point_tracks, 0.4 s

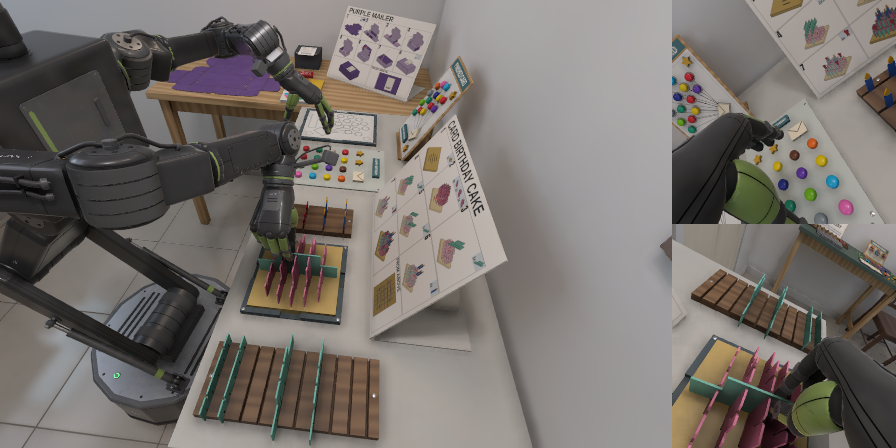R -93 59 659, 11 78 62, -21 63 -75, 0, tips 15 40 124, 16 54 125, 6 44 67, -10 41 59, -21 40 54. L -79 -258 869, -5 72 69, -99 -11 3, 96, tips 15 12 123, 21 -106 124, 4 -106 125, -13 -107 122, -28 -104 102. Base. Camera 591, 5 -71 -70
0: (275.8, 204.0, 0.584)
1: (290.5, 249.0, 0.666)
2: (287.4, 255.9, 0.651)
3: (0.015, 0.040, 0.124)
4: (0.016, 0.054, 0.125)
5: (0.006, 0.044, 0.067)
6: (-0.010, 0.041, 0.059)
7: (-0.021, 0.040, 0.054)
10: (304.9, 79.9, 0.786)
11: (283.8, 123.9, 0.871)
12: (326.9, 128.2, 0.867)
13: (0.015, 0.012, 0.123)
14: (0.021, -0.106, 0.124)
15: (0.004, -0.106, 0.125)
16: (-0.013, -0.107, 0.122)
17: (-0.028, -0.104, 0.102)
base: (0.000, 0.000, 0.000)

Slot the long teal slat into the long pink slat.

0: (275.8, 204.1, 0.584)
1: (290.5, 249.0, 0.666)
2: (287.4, 255.9, 0.651)
3: (0.016, 0.047, 0.122)
4: (0.017, 0.048, 0.123)
10: (304.9, 79.9, 0.786)
11: (283.7, 123.9, 0.871)
12: (326.9, 128.2, 0.867)
